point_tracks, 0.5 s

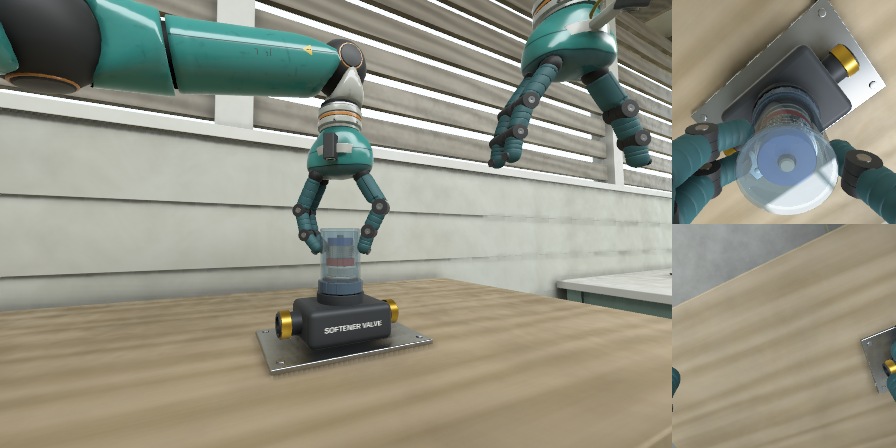R 253 -77 289, 0 100 -5, -100 -1 -4, 126, tips 0 -75 146, 12 74 147, -12 74 147. L 4 24 356, 0 100 -5, 94 -1 -34, 45, tips 0 34 145, 12 -28 146, -12 -28 146. Base. Camera 982, 0 -100 5
0: (565.9, 43.7, 0.295)
1: (635.0, 152.6, 0.292)
2: (503.9, 150.4, 0.286)
3: (0.000, -0.075, 0.146)
4: (0.012, 0.074, 0.147)
5: (-0.012, 0.074, 0.147)
10: (338.6, 151.8, 0.362)
11: (362.0, 241.2, 0.345)
12: (315.9, 240.7, 0.367)
13: (0.000, 0.034, 0.145)
14: (0.012, -0.028, 0.146)
15: (-0.012, -0.028, 0.146)
base: (0.000, 0.000, 0.000)

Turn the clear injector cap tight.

0: (566.5, 42.9, 0.294)
1: (635.7, 152.1, 0.291)
2: (504.3, 150.0, 0.286)
10: (338.8, 151.4, 0.360)
11: (343.8, 241.4, 0.329)
12: (333.4, 240.9, 0.377)
13: (0.000, 0.014, 0.140)
14: (0.012, -0.014, 0.142)
15: (-0.012, -0.013, 0.143)
